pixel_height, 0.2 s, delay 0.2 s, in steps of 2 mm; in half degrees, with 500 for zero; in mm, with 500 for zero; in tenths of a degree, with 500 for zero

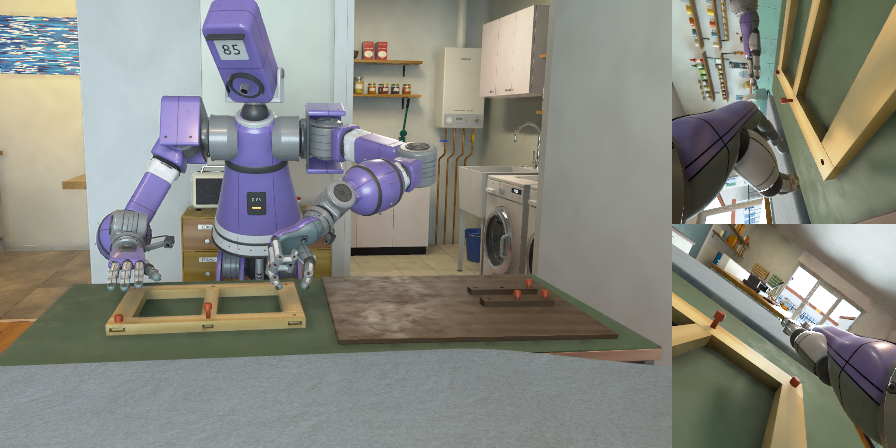R -365 354 1110, 13 88 -46, 23 -47 -85, 30, tips 55 104 74, 27 143 97, 4 153 102, -17 145 98. L -79 306 1127, 13 65 -75, 98 4 21, 19, tips 14 -23 124, 15 -71 125, 6 -43 74, -10 -40 66. Base. Camera 1243, 0 17 99, 100 -1 0

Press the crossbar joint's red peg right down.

R134308444500500500501m500499501r500500500 L344280468501487499501t500501501i500499500m500500500r500500500 B500500500
